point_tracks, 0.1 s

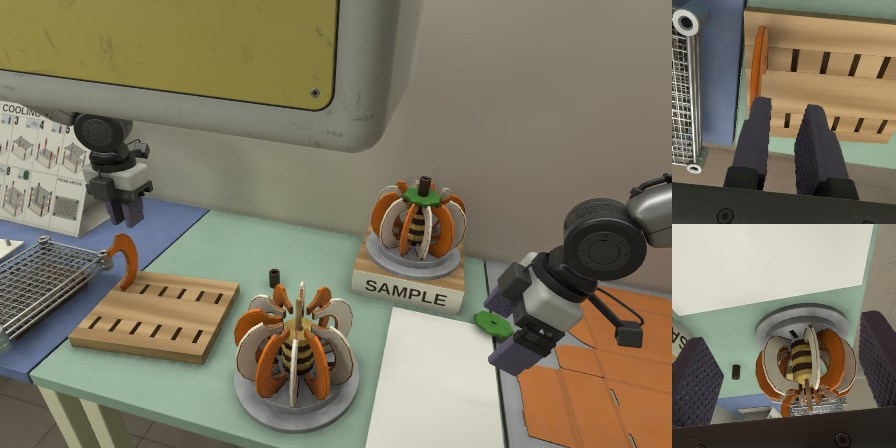R 223 143 526, -38 74 55, -26 49 -83, 94. L -393 -14 742, -6 85 52, 97 16 -16, 20. Base. Camera 577, 6 -85 -52
0: (565.8, 269.7, 0.460)
1: (498.5, 302.4, 0.574)
2: (506.8, 364.0, 0.479)
10: (111.5, 155.1, 0.680)
11: (135.8, 217.0, 0.739)
12: (116.8, 213.6, 0.745)
base: (0.000, 0.000, 0.000)

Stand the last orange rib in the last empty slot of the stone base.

0: (565.7, 269.8, 0.460)
1: (498.4, 302.5, 0.574)
2: (506.8, 364.1, 0.479)
10: (104.5, 159.5, 0.696)
11: (129.5, 219.3, 0.757)
12: (109.6, 216.9, 0.760)
